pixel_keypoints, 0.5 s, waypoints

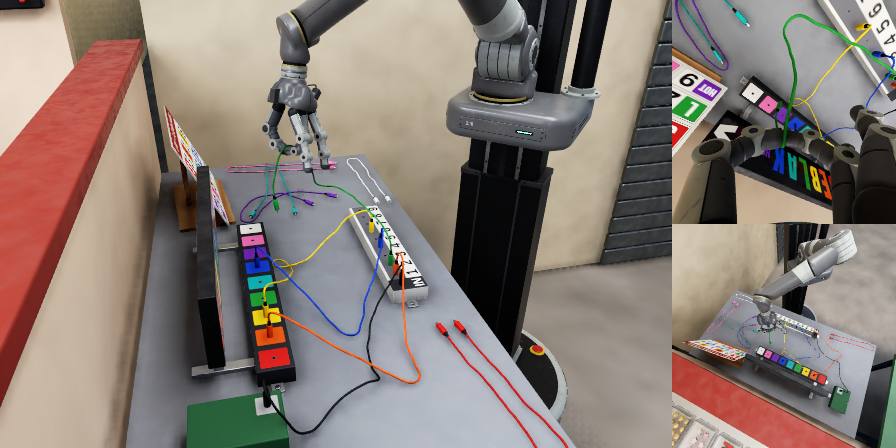R -117 -167 1310, -12 94 33, 78 29 -55, 0, tips 0 -12 157, 30 95 176, 0 6 159, -30 95 177. Base. Camera 1535, -1 -88 -48

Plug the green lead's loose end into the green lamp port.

R457352547450422547455426547t500509494i500500500m500484490r500500500 B500500500
